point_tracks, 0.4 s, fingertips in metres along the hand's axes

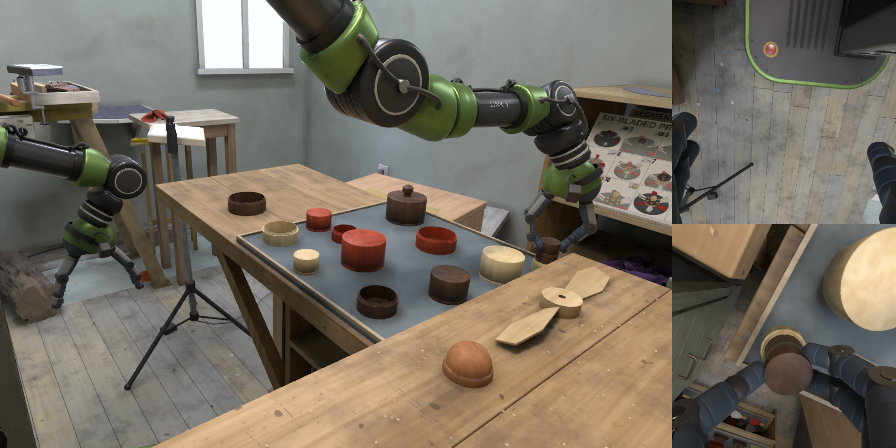R 383 32 854, -11 91 40, -95 -21 22, 26, tips 0 -20 144, 12 22 146, -12 22 146. L -470 131 954, -4 93 37, -78 20 -59, 126, tips 0 75 145, 12 -74 147, -12 -74 147. Base. Camera 1196, 4 -93 -37
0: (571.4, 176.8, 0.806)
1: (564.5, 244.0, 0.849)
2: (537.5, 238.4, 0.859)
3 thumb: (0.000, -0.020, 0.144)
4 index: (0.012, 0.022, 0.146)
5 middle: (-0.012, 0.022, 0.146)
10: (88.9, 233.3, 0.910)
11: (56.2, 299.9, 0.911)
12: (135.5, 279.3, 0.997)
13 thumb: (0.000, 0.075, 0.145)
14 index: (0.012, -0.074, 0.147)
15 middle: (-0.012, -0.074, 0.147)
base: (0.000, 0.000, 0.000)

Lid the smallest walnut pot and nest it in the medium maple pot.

0: (570.5, 181.3, 0.810)
1: (559.2, 247.0, 0.854)
2: (541.4, 243.3, 0.860)
3 thumb: (0.000, 0.002, 0.134)
4 index: (0.012, 0.003, 0.139)
5 middle: (-0.012, 0.002, 0.139)
10: (88.8, 233.3, 0.910)
11: (56.2, 299.9, 0.911)
12: (135.5, 279.3, 0.997)
